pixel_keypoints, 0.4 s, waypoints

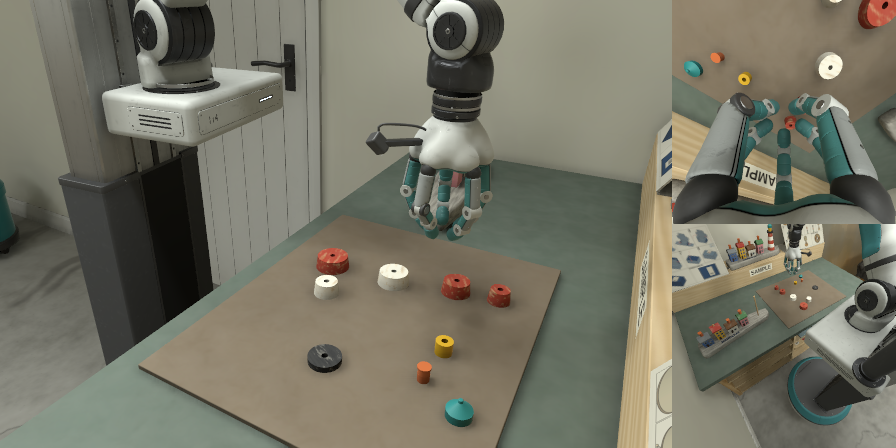R 147 -1 703, -1 89 45, 72 -31 63, 30, tips 0 -23 147, 22 -7 147, 14 19 146, -13 19 147, -22 -7 147. Base. Camera 1292, 1 -90 -44

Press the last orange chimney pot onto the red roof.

R601526347579669359603646359t500500500i500500500m500499500r500500500l500500500 B500500500
